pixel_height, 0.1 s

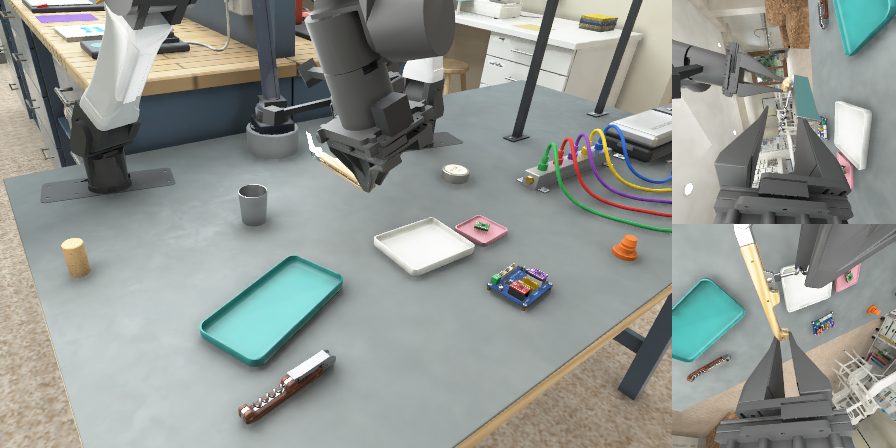R 52 247 496, 38 92 6, 76 -35 55, 14. L 39 241 577, 28 12 -95, 24 95 19, 40. Camera 383, 3 53 85, 100 -5 0

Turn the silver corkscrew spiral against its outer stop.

R369179136500500500489 L355146141500500500520
